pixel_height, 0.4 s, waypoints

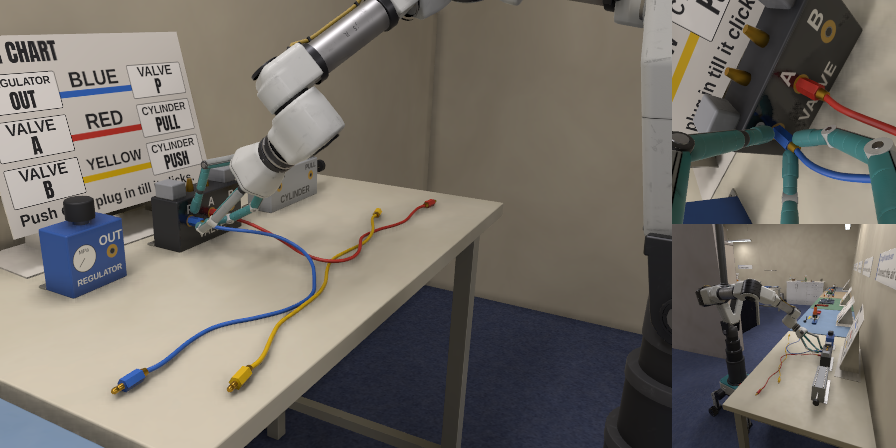R -221 332 1025, -65 62 44, 51 78 -36, 17, tips 0 -17 199, 10 10 199, -7 11 198. Base. Camera 392, 0 31 95, 100 -1 0

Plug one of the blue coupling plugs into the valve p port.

R204220054501500502492t500500500i481488493m514487494 B500500500
